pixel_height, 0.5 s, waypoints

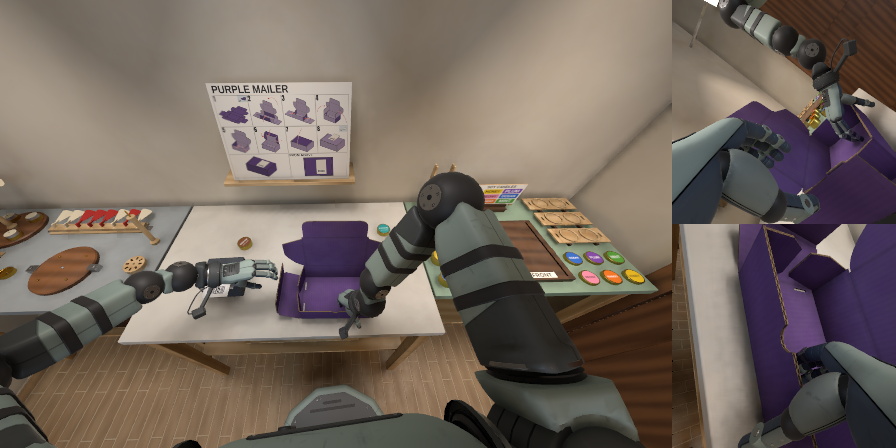R 43 702 251, 15 97 -17, -54 23 81, 75, tips 13 -5 105, 17 82 105, 4 82 105, -11 84 102. L -195 576 296, 54 83 16, -80 56 -20, 50, tips 13 -8 104, 17 -71 106, 3 -71 106, -11 -71 102. Base. Camera 726, 0 75 66, 100 0 0

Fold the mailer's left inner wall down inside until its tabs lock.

R349314016497500498504t500501499i501504499m500506500r501500500 L261291107514491473499t500500500i500500500m500500500r500500500 B500500500
